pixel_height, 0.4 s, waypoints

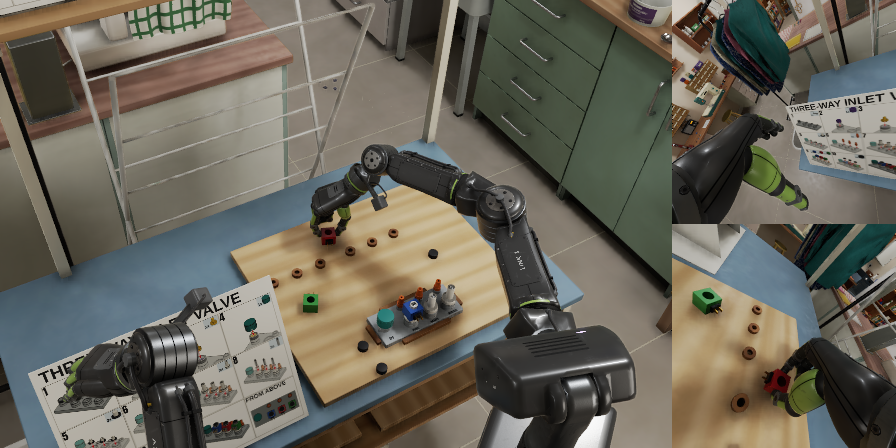R 25 1234 1125, -2 100 -1, -99 -2 -15, 14, tips 15 26 124, 15 66 125, 7 43 65, -9 41 57, -21 40 53. L -259 916 521, 0 100 0, 91 0 -42, 96, tips 15 12 123, 21 -106 124, 4 -106 125, -13 -107 122, -28 -104 102. Base. Camera 1287, 3 73 68, 100 -3 0

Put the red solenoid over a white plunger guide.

R346235085500499500486t501516495i503484495m500501498r500500499l500500500 L124395371500500500500 B500500500
